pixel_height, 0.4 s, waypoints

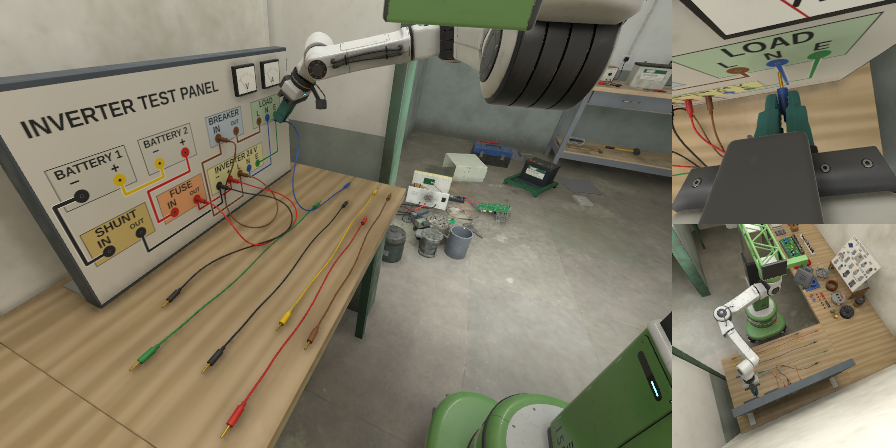R -157 272 952, -52 82 23, 41 0 91, 10. Base. Camera 518, 3 57 82, 100 -5 0

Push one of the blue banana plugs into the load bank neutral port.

R277115248500500500490 B500500500
